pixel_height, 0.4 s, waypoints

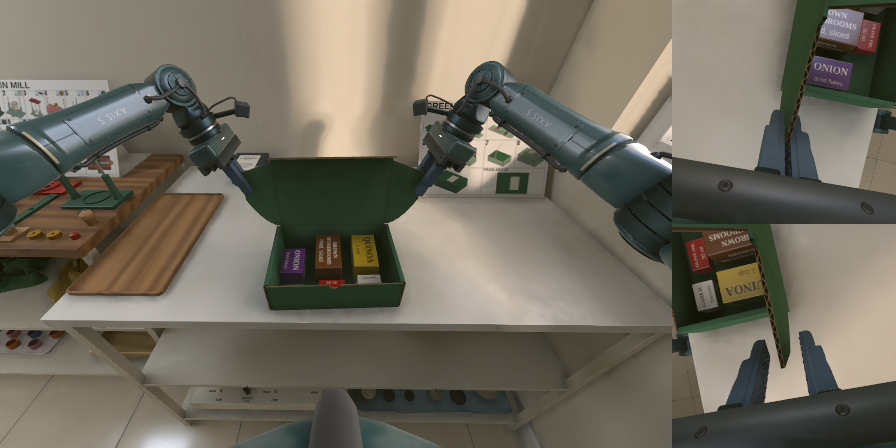R 177 286 487, -40 92 1, -2 -2 100, 29. L -190 289 481, 41 91 2, 1 2 -100, 2. Base. Head 0 39. Camera 479, 0 63 78, 100 0 0

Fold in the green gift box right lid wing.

R416185190500500500471 L246186190500500500498 B500500500 E500500
